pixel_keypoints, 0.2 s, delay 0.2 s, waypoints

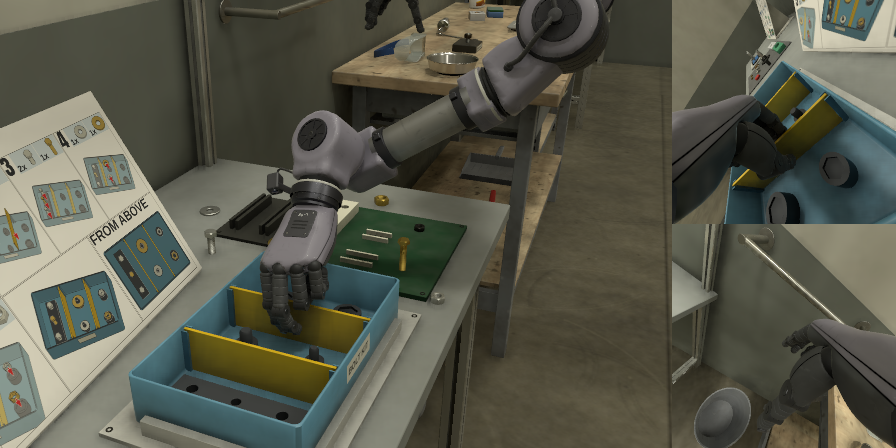R 130 -439 1527, 0 90 44, -92 -17 35, 96, tips 15 -12 123, 26 105 124, 5 106 125, -16 106 122, -40 102 103. L -51 116 854, 10 96 27, 45 -29 84, 14, tips 15 -32 124, 22 -62 125, 5 -61 125, -11 -40 67, -27 -38 59. Base. Camera 513, 0 -90 -44

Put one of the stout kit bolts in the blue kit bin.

R560129500582205500533200500 L445462481464597480451611484t500501500i500500500m500500500r500500499l499500500 B500500500
